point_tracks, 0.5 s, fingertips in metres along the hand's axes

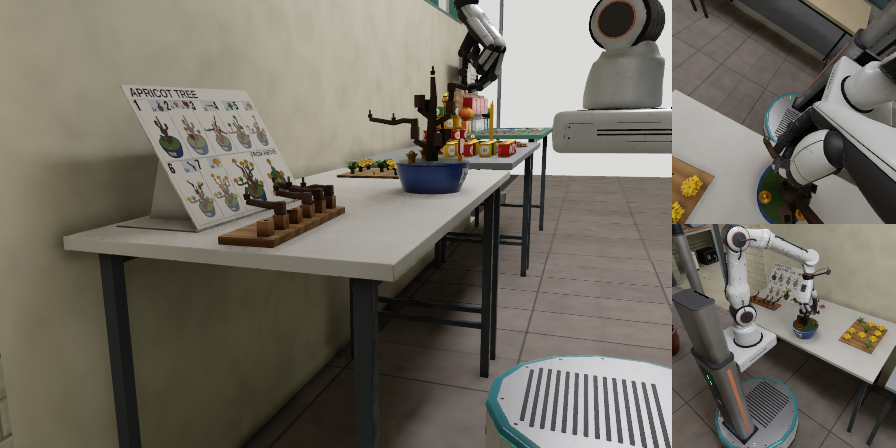R 355 -373 1523, -28 85 45, 85 44 -30, 7, tips 22 51 177, 33 79 178, 9 78 178, -15 61 80, -31 59 72. Base. Camera 945, -2 -98 -19
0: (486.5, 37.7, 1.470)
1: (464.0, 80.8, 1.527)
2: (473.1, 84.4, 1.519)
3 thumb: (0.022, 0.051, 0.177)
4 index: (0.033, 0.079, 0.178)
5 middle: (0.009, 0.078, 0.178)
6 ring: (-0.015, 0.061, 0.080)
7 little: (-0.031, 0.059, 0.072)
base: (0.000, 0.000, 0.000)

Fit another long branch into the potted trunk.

0: (480.0, 60.3, 1.472)
1: (461.3, 102.9, 1.536)
2: (467.8, 105.7, 1.528)
3 thumb: (0.023, 0.075, 0.168)
4 index: (0.031, 0.067, 0.174)
5 middle: (0.008, 0.066, 0.172)
6 ring: (-0.015, 0.061, 0.079)
7 little: (-0.030, 0.059, 0.073)
